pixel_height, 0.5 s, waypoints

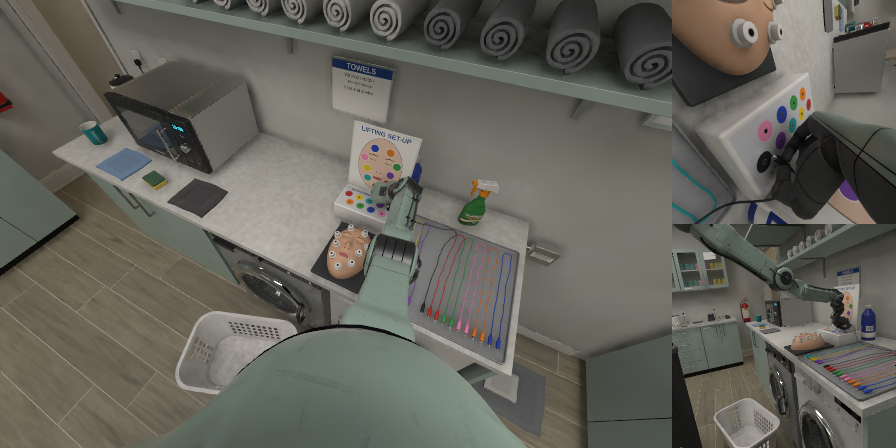R 216 821 744, 46 74 49, -86 25 44, 0, tips 22 42 128, 25 68 130, 8 52 83, -13 49 74. Base. Camera 911, 0 80 61, 100 0 0

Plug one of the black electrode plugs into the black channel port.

R389197112t501504498i501496498m500501493r500501494 B500500500
